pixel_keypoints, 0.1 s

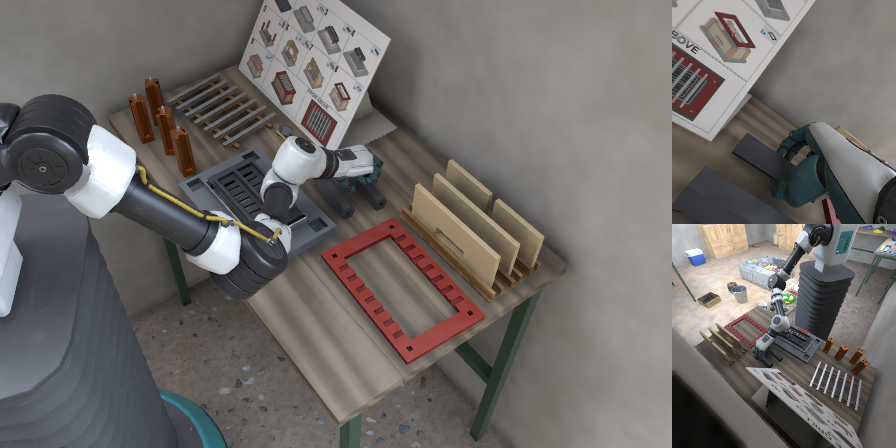R 54 -94 1464, 26 50 82, 82 -57 9, 32, tips 15 22 124, 24 69 125, 6 70 126, -10 40 66, -22 39 59. Base. Camera 1071, 0 -65 -76

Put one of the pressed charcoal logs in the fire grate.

R510385500515443500533425500t500498500i500495500m500495500r500500500l501500499 B500500500
